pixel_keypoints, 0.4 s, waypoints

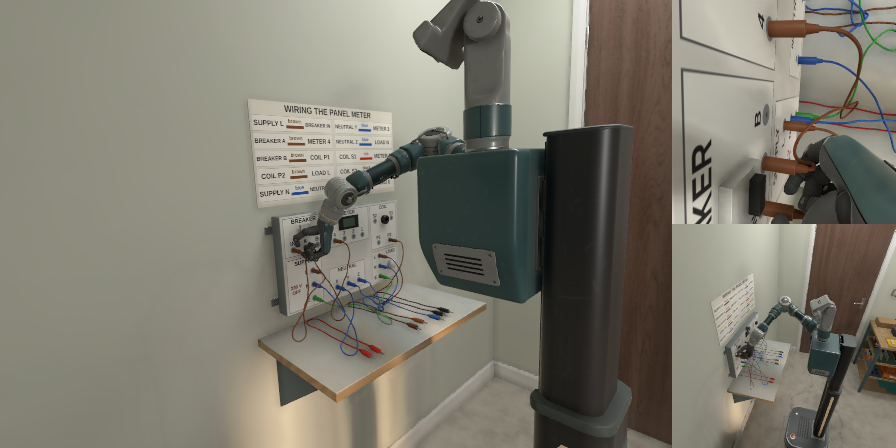R -113 81 1005, -89 45 12, 45 81 38, 9, tips 17 30 107, 18 65 108, 6 43 73, -10 40 65, -21 39 59. Base. Camera 474, -6 -99 -15

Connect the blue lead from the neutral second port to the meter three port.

R534502457501542474514556469t499488499i499512500m500501502r500500501l500500501 B500500500
